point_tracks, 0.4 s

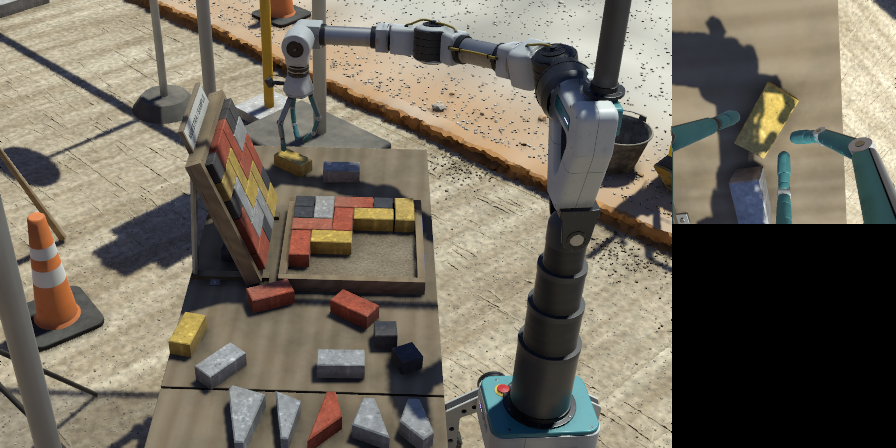R -104 -243 2688, -1 82 58, 63 -44 64, 51, tips 0 -65 200, 13 7 199, -13 8 200. Base. Camera 2288, 0 -82 -58
0: (297.7, 99.8, 2.618)
1: (290.1, 142.3, 2.665)
2: (306.4, 132.7, 2.710)
3: (0.000, -0.065, 0.200)
4: (0.013, 0.007, 0.199)
5: (-0.013, 0.008, 0.200)
base: (0.000, 0.000, 0.000)

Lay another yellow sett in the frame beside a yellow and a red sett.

0: (297.6, 115.4, 2.644)
1: (290.5, 157.2, 2.691)
2: (306.7, 147.4, 2.735)
3: (0.000, -0.064, 0.200)
5: (-0.013, 0.008, 0.199)
